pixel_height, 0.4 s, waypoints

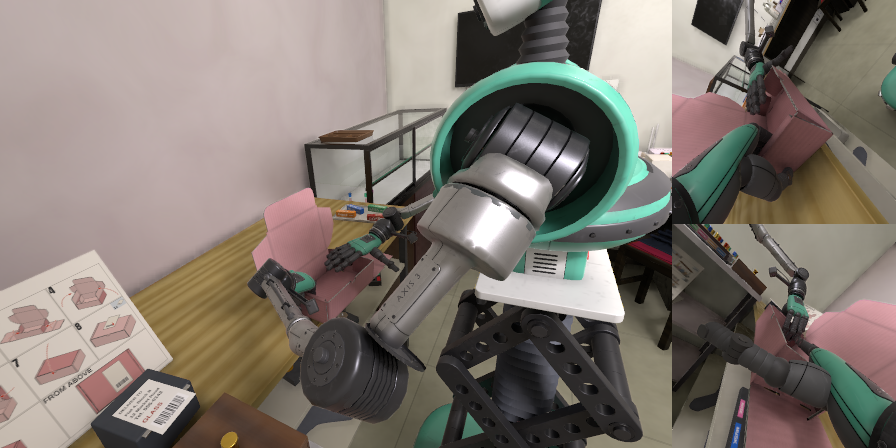R -5 560 845, -43 87 -25, -64 -49 -60, 96, tips 123 19 43, 28 145 96, 4 153 102, -17 145 98, -40 123 85. L -147 535 686, -22 94 26, -57 9 -82, 7, tips 15 -40 121, 21 -62 124, 4 -63 124, -12 -68 121, -27 -64 110. Base. Camera 563, -4 41 91, 99 10 0

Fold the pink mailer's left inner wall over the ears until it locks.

R353275003500500500499i499501499m500499500r500500500l500500500 L299307030502500499493t501483494i499514495m500509497r500503500l500503499 B500500500
